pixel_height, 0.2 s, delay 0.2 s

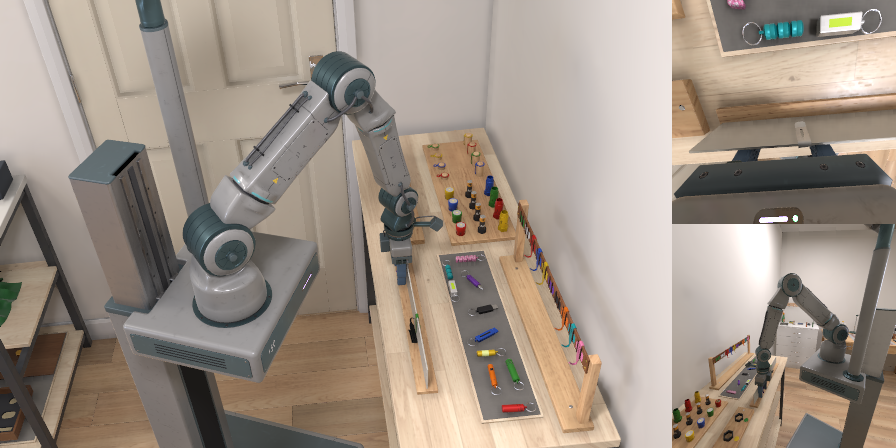R 67 1194 1309, 0 100 1, 5 1 -100, 57. Base. Camera 1218, -5 62 78, 100 7 0

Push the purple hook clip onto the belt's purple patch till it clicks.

R398247097500500500494 B500500500
